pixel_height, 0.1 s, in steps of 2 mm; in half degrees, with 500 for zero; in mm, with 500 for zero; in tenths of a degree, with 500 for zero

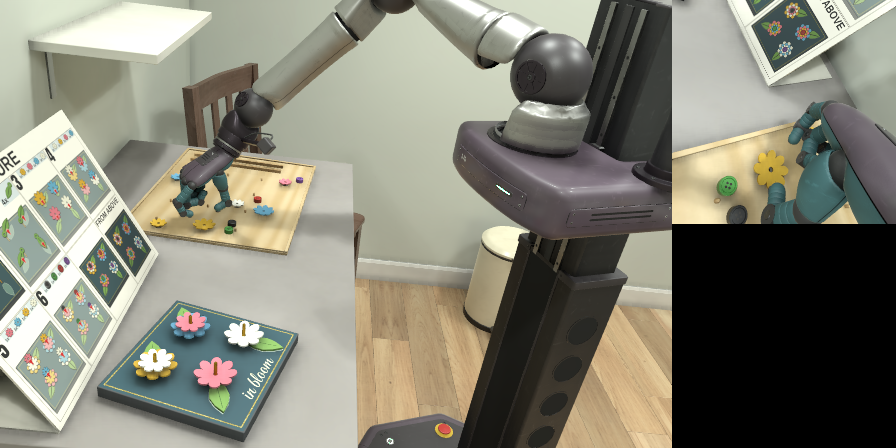R -203 573 1041, 0 100 0, -80 0 -60, 29, tips 17 16 107, 16 77 107, 6 44 74, -10 40 66, -21 39 60. Base. Camera 1429, 5 48 88, 99 -11 0

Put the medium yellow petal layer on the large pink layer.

R202214427500500500499t500500500i500500500m500500500l499500499 B500500500
